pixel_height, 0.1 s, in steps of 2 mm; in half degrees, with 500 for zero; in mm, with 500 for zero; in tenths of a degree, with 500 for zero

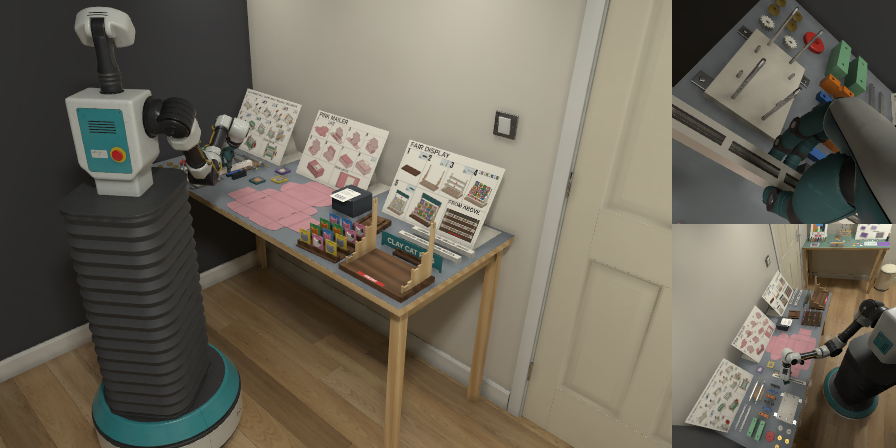R -466 907 2216, 0 100 1, -69 0 72, 17, tips 14 30 124, 24 62 126, 6 62 125, -10 42 57, -22 41 52. Base. Camera 1798, 0 47 88, 100 0 0

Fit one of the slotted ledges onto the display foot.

R223168451499500500485t502515495i498491497m499493497r500500500l500500500 B500500500
